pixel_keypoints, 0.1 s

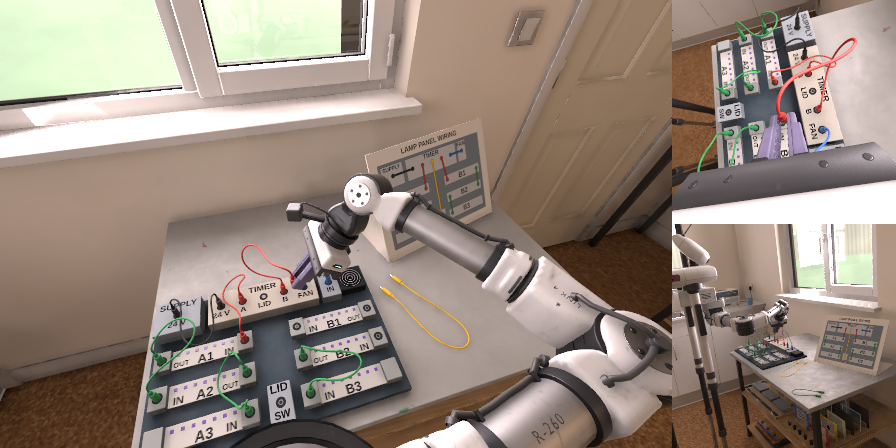R -74 107 586, -57 70 44, -28 -66 69, 11. Base. Camera 657, 0 -72 -69

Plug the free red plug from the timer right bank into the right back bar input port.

R496537518462603519460591507
